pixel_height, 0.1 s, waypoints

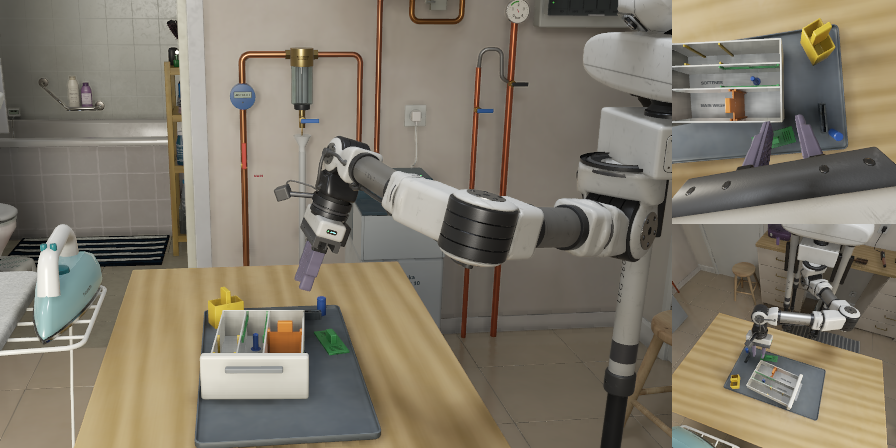R -50 493 1344, -32 94 -6, -23 -1 97, 32. Camera 604, 0 28 96, 100 -1 0

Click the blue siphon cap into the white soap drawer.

R318275086503478490500
